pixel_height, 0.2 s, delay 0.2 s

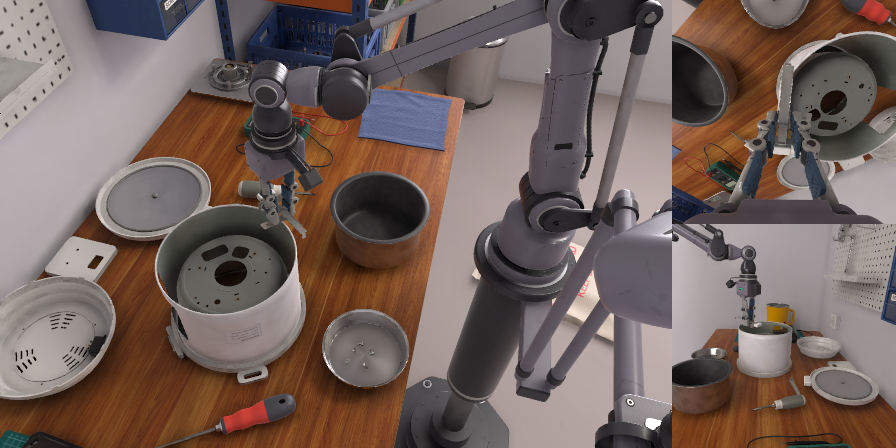R -89 642 601, -1 100 -1, -79 -2 -62, 18. Camera 868, 0 75 66, 100 0 0

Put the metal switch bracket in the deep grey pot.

R325192202501493500482
